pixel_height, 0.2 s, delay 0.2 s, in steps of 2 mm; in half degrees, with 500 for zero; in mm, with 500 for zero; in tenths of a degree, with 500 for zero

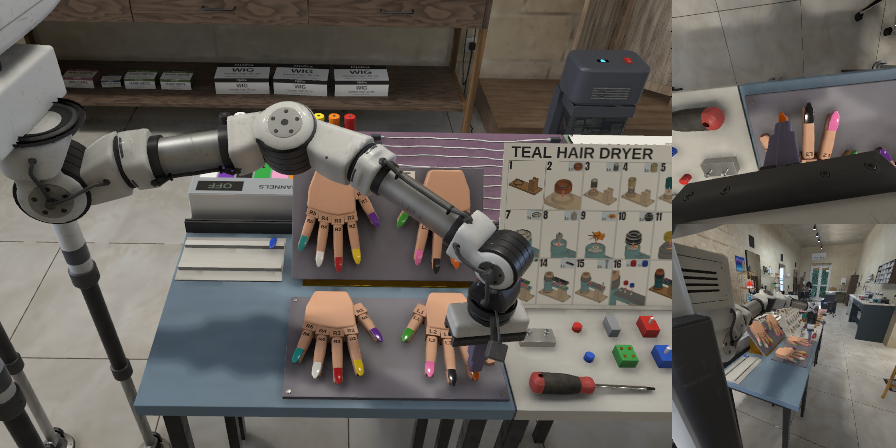R 235 763 579, 0 100 0, -99 0 -12, 0. Base. Camera 1665, 1 64 77, 100 -2 0

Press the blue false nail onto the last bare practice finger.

R476357457500500500540 B500500500
